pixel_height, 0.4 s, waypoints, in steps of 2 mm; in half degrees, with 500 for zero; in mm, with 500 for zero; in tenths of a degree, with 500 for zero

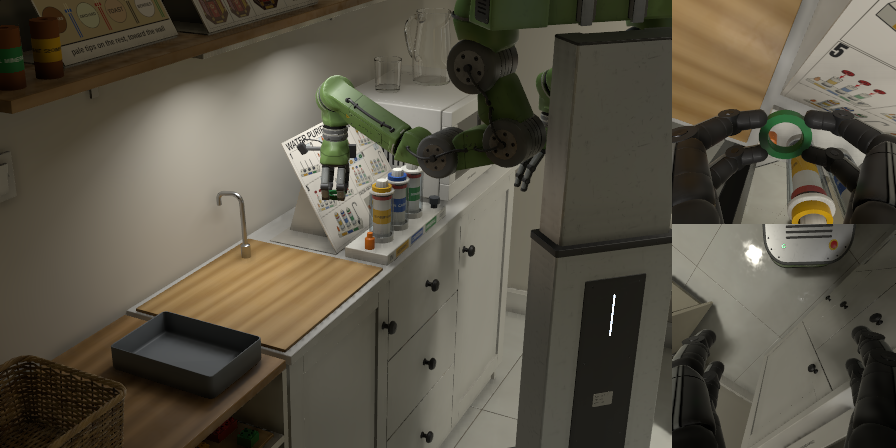R 533 812 2280, 0 100 0, -96 0 -27, 126, tips 18 -74 147, 18 74 147, -18 74 147, -18 -74 147. L -6 801 2139, 0 100 0, 12 0 99, 30, tips 19 24 130, 18 -22 130, -18 -22 130, -18 25 131. Base. Camera 1749, 0 38 93, 100 1 0

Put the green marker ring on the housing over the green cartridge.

R547180468500500500500 L356175486501490499485t500493497i500513494m500513494r500485493 B500500500
